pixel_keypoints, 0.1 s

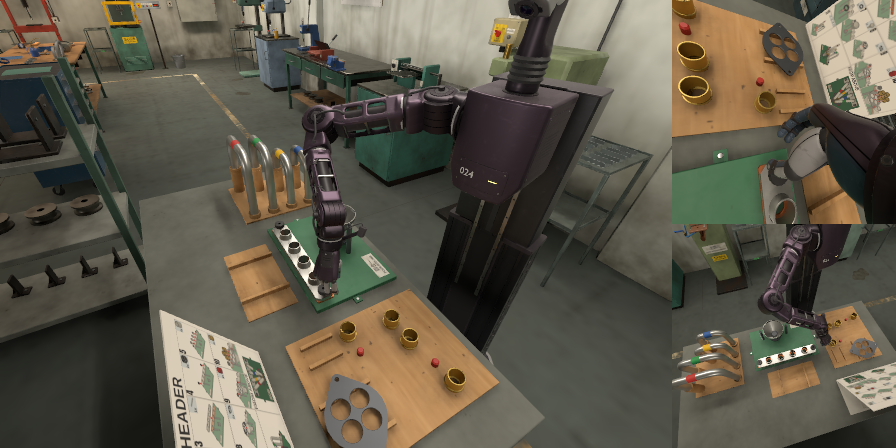R 0 158 851, 14 58 80, -24 80 -54, 32, tips 13 18 104, 20 63 105, 5 63 104, -8 33 55, -18 33 49. Base. Camera 741, 1 -80 -60

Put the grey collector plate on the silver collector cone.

R497580453505600459499631448t500494501i500503501m500503501r500500501l500500501 B500500500
